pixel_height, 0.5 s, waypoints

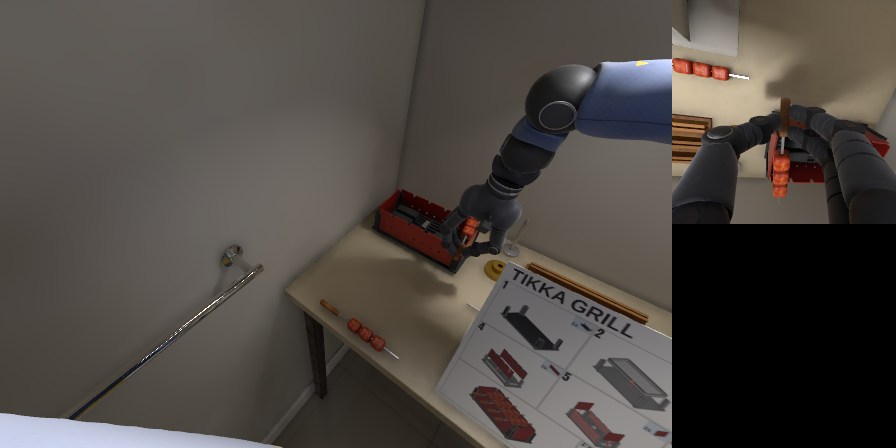R 288 525 470, -11 99 7, -84 -13 53, 6, tips 0 -14 175, 15 15 177, -15 15 178. Base. Camera 661, 0 69 72, 100 0 0

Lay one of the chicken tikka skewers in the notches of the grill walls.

R440240125502513500494t500518492i500486494m500484493 B500500500
